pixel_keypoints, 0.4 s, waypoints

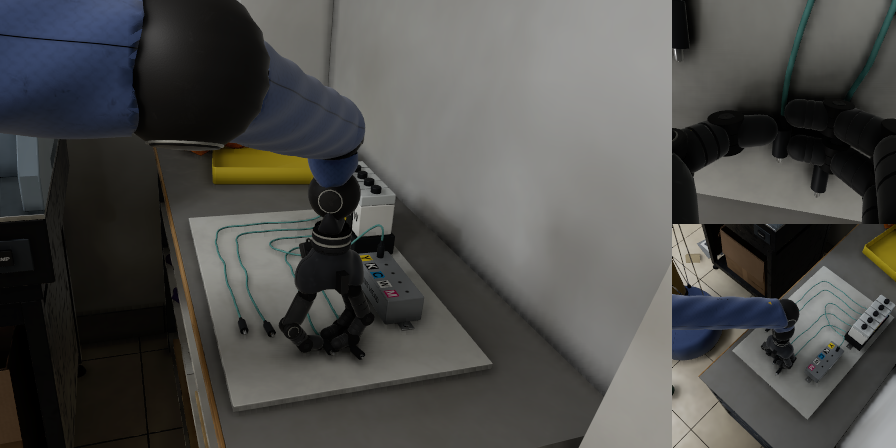R -18 198 982, -6 92 38, 88 -13 46, 6, tips 0 -16 158, 15 10 158, -15 13 160. Base. Camera 620, 7 -90 -44

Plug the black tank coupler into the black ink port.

R493572475484664496496660491t500506497i500498499m500495498 B500500500
